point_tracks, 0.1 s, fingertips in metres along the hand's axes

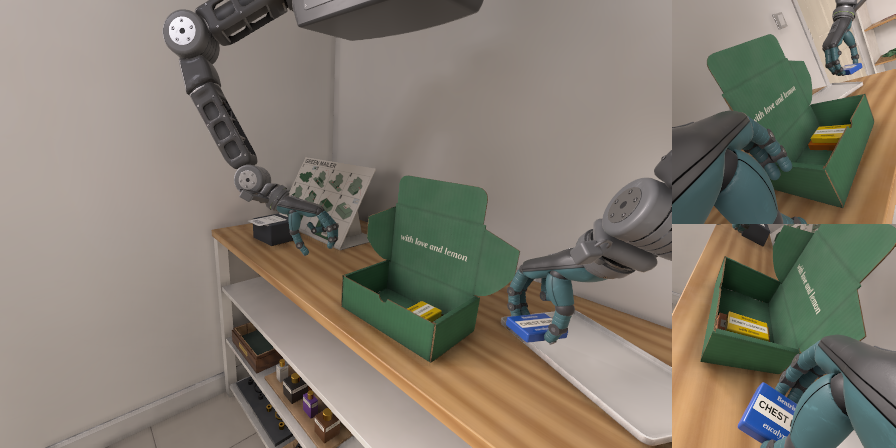R 307 151 509, -3 96 29, -20 -29 94, 43, tips 16 16 124, 24 75 125, 7 75 125, -10 43 56. L -44 53 780, 30 95 8, -95 28 14, 47, tips 15 -16 124, 23 -78 125, 6 -78 126, -10 -40 66. Base. Camera 1185, 3 -96 -29
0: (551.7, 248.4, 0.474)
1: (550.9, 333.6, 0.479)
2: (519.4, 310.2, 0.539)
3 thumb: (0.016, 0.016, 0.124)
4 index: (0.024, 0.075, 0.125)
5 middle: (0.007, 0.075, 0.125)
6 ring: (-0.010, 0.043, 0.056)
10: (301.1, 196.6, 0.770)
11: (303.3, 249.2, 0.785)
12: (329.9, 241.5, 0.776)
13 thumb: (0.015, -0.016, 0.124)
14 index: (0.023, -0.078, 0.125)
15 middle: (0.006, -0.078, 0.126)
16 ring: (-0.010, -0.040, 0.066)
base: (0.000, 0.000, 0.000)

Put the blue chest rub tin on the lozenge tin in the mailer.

0: (506.7, 241.2, 0.502)
1: (506.1, 318.5, 0.516)
2: (484.5, 302.5, 0.561)
3 thumb: (0.017, 0.029, 0.122)
4 index: (0.024, 0.067, 0.124)
5 middle: (0.007, 0.068, 0.123)
10: (300.9, 196.6, 0.770)
11: (303.2, 249.1, 0.785)
12: (329.7, 241.4, 0.776)
13 thumb: (0.015, -0.017, 0.124)
14 index: (0.023, -0.077, 0.125)
